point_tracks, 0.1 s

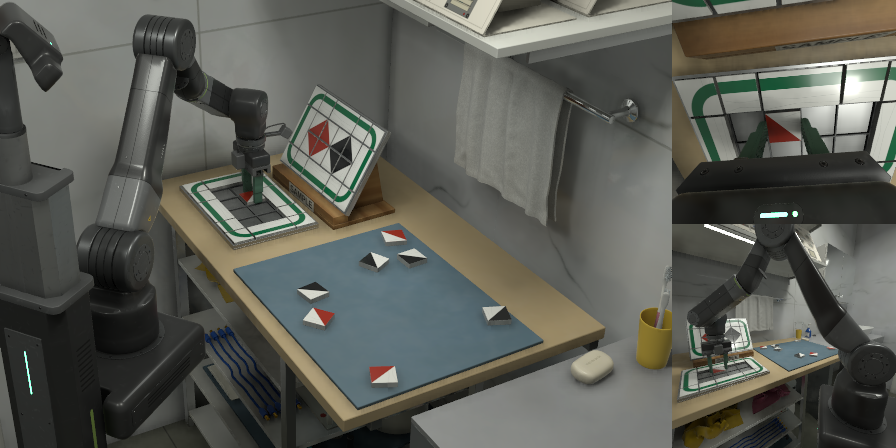R -198 -74 2515, -1 87 50, 49 44 -75, 47. Base. Camera 1215, 2 -87 -50
0: (250.2, 146.2, 2.455)
1: (245.7, 185.9, 2.540)
2: (257.7, 197.7, 2.490)
base: (0.000, 0.000, 0.000)

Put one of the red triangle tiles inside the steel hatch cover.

0: (250.3, 146.1, 2.455)
1: (244.6, 184.7, 2.545)
2: (259.0, 198.8, 2.484)
